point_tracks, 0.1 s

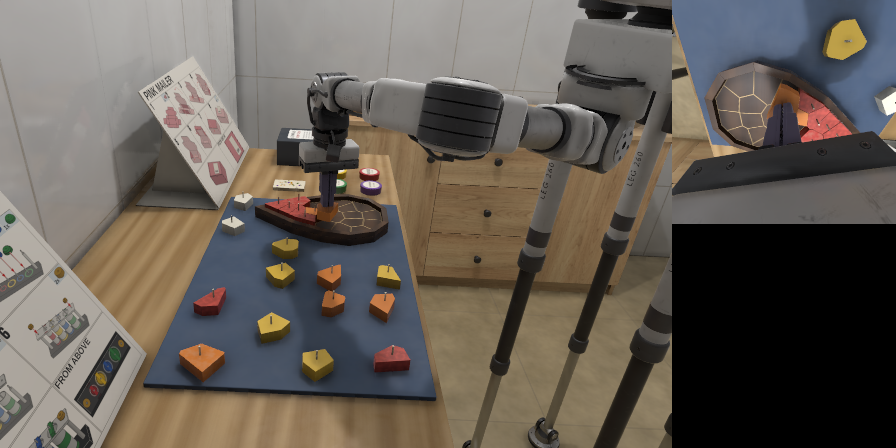R -18 -50 1033, -4 88 47, -95 11 -30, 1. Base. Camera 531, 5 -88 -47
0: (328.4, 143.3, 0.976)
1: (331.1, 198.3, 1.036)
2: (321.3, 199.3, 1.030)
base: (0.000, 0.000, 0.000)

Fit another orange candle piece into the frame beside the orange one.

0: (328.3, 146.6, 0.979)
1: (330.7, 201.4, 1.039)
2: (321.5, 202.4, 1.033)
